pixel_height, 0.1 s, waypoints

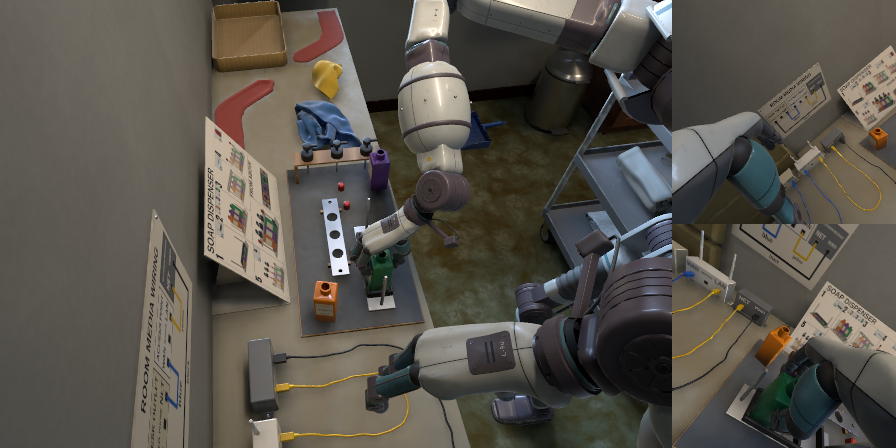R 103 935 571, 1 100 1, -99 1 -12, 44, tips 22 25 153, 34 89 154, 9 90 154. L 122 541 164, 0 100 0, 100 0 -2, 119, tips 21 13 152, 30 -130 154, 6 -130 154. Base. Camera 1054, 0 81 59, 100 0 0

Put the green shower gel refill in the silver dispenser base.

R379265110499500501486t502529493i498485497m499486496 L443389513 B500500500
